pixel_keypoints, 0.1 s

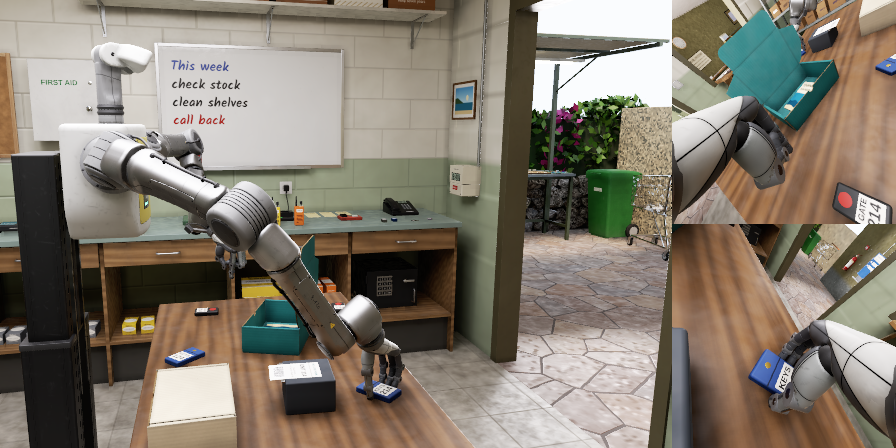R 99 382 1303, -1 98 17, 58 -14 80, 56, tips 12 11 134, 25 83 135, 6 82 135, -12 82 131. L -342 167 1815, 7 99 13, -85 -1 53, 0, tips 22 -48 87, 19 -51 134, 6 -47 80, -11 -43 72. Base. Camera 619, 0 -98 -17

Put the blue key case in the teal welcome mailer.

R542668500533748502548732498t500500500i500495500m500495500r500495500 L392520500t500500501i500498501r500501501 B500500500
